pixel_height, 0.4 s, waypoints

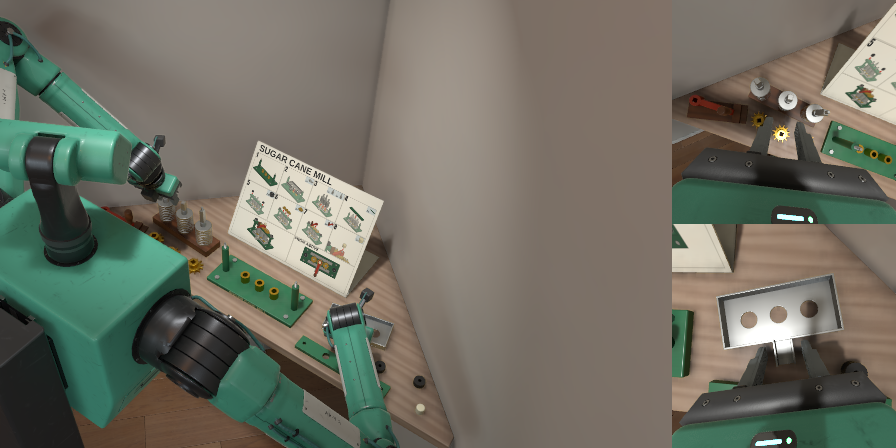R 157 1426 1022, 15 91 39, 94 0 -34, 50. L -328 1258 1319, 15 90 40, 94 0 -35, 33. Base. Camera 1443, 6 71 71, 100 -8 0

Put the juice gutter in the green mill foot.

R350340017500500500464 L167197185 B500500500
